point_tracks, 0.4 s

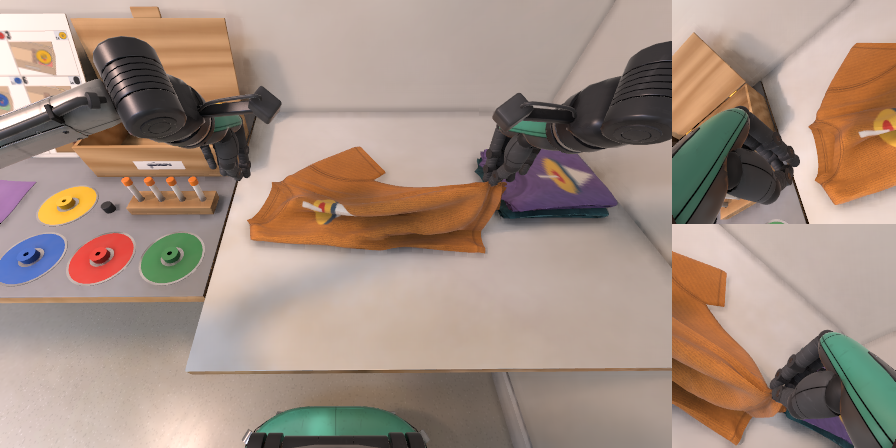R 255 -76 464, 1 60 80, -1 -80 60, 0, tips 15 44 124, 22 51 126, 4 50 126, -12 47 122, -28 49 110. L -158 -85 472, 0 60 80, 2 80 -60, 0, tips 12 -42 121, 24 -50 126, 3 -51 126, -12 -51 122, -27 -53 109. Base. Head 0 45. Camera 478, 0 -61 -79
0: (533.9, 107.3, 0.368)
1: (495.4, 180.2, 0.458)
2: (491.2, 171.5, 0.470)
3: (0.015, 0.044, 0.124)
4: (0.022, 0.051, 0.126)
5: (0.004, 0.050, 0.126)
6: (-0.012, 0.047, 0.122)
7: (-0.028, 0.049, 0.110)
10: (214.4, 103.0, 0.376)
11: (237.8, 175.4, 0.466)
12: (240.0, 166.9, 0.478)
13: (0.012, -0.042, 0.121)
14: (0.024, -0.050, 0.126)
15: (0.003, -0.051, 0.126)
16: (-0.012, -0.051, 0.122)
17: (-0.027, -0.053, 0.109)
base: (0.000, 0.000, 0.000)
head: (-0.001, 0.780)

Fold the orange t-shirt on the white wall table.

0: (555.3, 103.3, 0.335)
1: (509.4, 183.2, 0.424)
2: (504.6, 173.8, 0.436)
3: (0.020, 0.078, 0.103)
4: (0.019, 0.030, 0.115)
5: (0.005, 0.038, 0.119)
7: (-0.028, 0.050, 0.109)
10: (204.5, 96.8, 0.346)
11: (231.3, 176.0, 0.435)
12: (234.0, 166.9, 0.447)
13: (0.016, -0.062, 0.112)
14: (0.021, -0.038, 0.120)
15: (0.004, -0.044, 0.122)
head: (-0.003, 0.779)
